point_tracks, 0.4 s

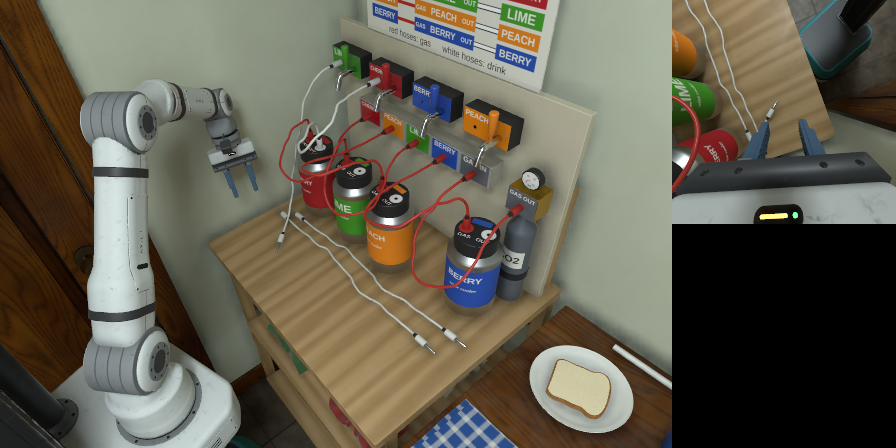R -234 -90 1250, 23 85 47, -93 34 -16, 41. Base. Camera 966, -9 -73 -67
0: (228.2, 144.9, 1.194)
1: (255.3, 184.1, 1.255)
2: (232.6, 192.0, 1.246)
base: (0.000, 0.000, 0.000)

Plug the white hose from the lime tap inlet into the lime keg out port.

0: (250.4, 175.0, 1.282)
1: (266.7, 218.2, 1.312)
2: (244.8, 218.9, 1.320)
